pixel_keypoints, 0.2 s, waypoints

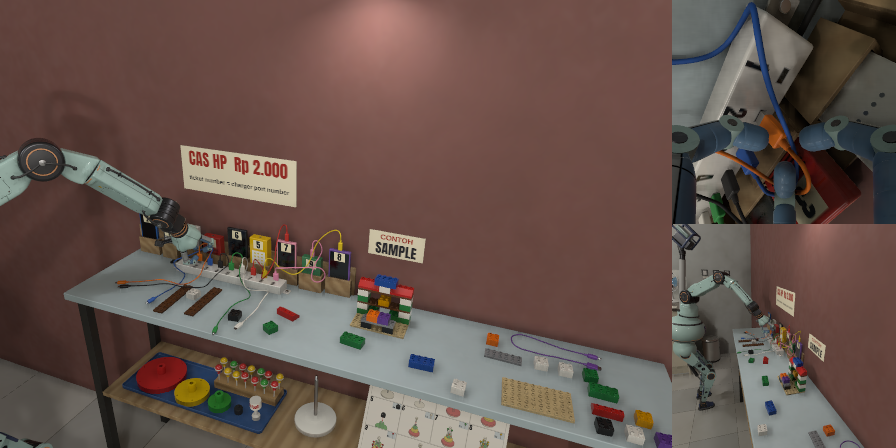R -468 99 1657, 18 52 83, 30 -84 46, 28, tips 0 -22 133, 19 11 133, -18 11 133. Base. Camera 829, 4 -92 -39

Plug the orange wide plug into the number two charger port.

R348515500360552499368531502t500500500i500500500m501501500 B500500500
